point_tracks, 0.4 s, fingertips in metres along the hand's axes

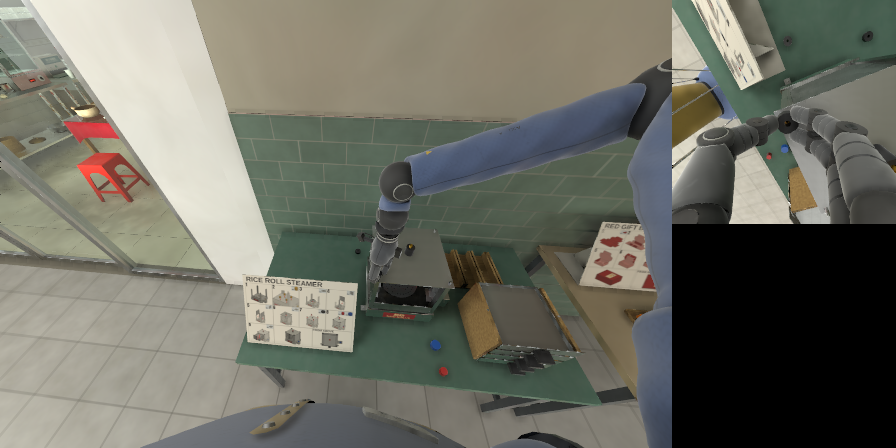R 141 162 748, 0 70 71, 53 -61 60, 13, tips 0 -18 175, 15 17 177, -15 18 177. Base. Camera 977, 0 -70 -71
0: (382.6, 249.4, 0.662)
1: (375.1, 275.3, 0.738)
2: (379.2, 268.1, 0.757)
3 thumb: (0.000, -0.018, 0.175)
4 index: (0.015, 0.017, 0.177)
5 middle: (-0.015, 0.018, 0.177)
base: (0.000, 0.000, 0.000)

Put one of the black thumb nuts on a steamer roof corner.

0: (382.3, 252.2, 0.670)
1: (375.7, 276.2, 0.749)
2: (378.2, 271.8, 0.761)
3 thumb: (0.000, 0.007, 0.163)
4 index: (0.015, -0.001, 0.169)
5 middle: (-0.015, -0.004, 0.167)
